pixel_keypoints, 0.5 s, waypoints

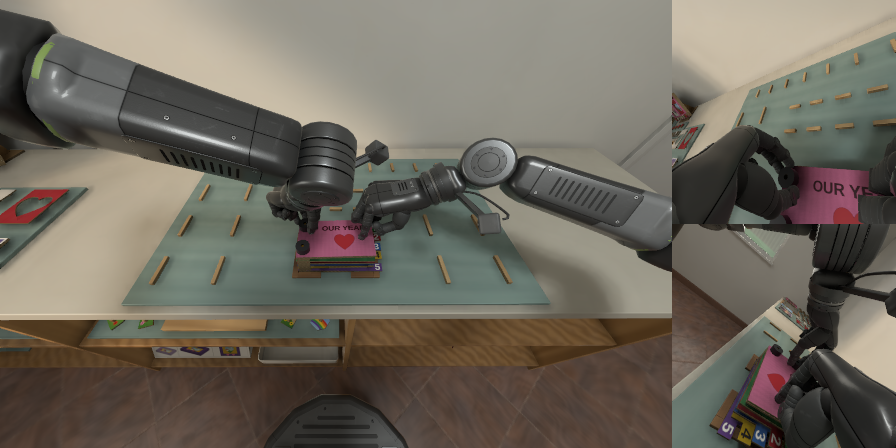R 57 21 437, -35 62 70, -94 -23 -27, 0, tips 21 44 80, 17 51 125, 6 43 74, -10 40 66, -22 39 60. L -62 -3 451, 0 66 75, 58 61 -54, 21, tips 15 -28 124, 24 -63 126, 6 -64 126, -10 -40 66, -22 -39 59. Base. Head 0 36. Camera 419, 0 -66 -75

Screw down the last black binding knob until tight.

R560451509532518507523515508t500500500i499503500m500500501l500500500 L460423500465503507472490491t500489497i499505499m500506498r500500495l501499497
